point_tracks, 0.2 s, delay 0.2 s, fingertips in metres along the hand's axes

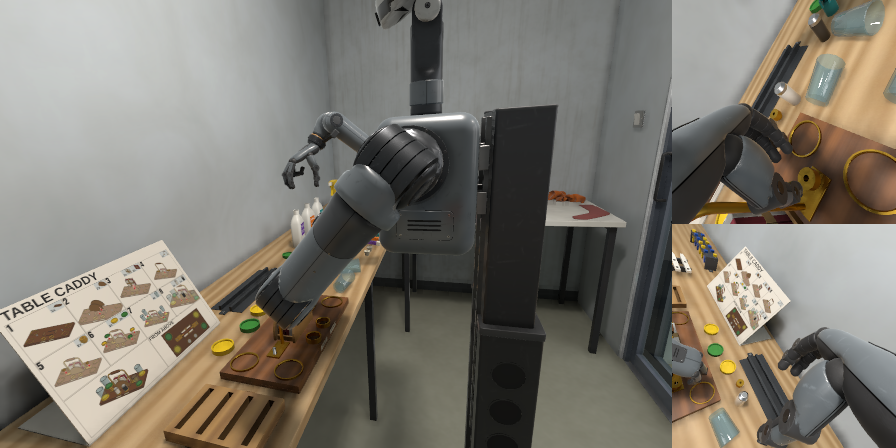R -110 -136 1134, 7 98 16, -95 11 -29, 69, tips 17 2 124, 27 85 125, 6 90 125, -13 40 67. L -91 187 1025, -1 99 12, 74 9 -67, 34, tips 17 -21 123, 26 -72 125, 6 -72 125, -13 -40 66. Base. Camera 545, -6 -96 -27
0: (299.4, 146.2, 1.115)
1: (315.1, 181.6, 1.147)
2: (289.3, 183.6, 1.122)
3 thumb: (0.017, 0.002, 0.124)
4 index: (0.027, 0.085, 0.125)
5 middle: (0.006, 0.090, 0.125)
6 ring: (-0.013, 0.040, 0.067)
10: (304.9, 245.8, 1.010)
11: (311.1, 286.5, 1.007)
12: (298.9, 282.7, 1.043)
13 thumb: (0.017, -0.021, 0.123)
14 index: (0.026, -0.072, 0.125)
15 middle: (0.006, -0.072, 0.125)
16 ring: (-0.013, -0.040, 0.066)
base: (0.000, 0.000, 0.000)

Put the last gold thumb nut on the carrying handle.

0: (289.2, 175.6, 1.125)
1: (300.9, 211.0, 1.136)
2: (282.0, 212.0, 1.130)
3 thumb: (0.017, 0.018, 0.124)
4 index: (0.027, 0.076, 0.125)
5 middle: (0.006, 0.077, 0.125)
6 ring: (-0.013, 0.040, 0.066)
10: (279.1, 234.6, 1.010)
11: (290.5, 274.3, 0.989)
12: (279.2, 274.4, 1.027)
14 index: (0.025, -0.072, 0.125)
16 ring: (-0.013, -0.040, 0.067)
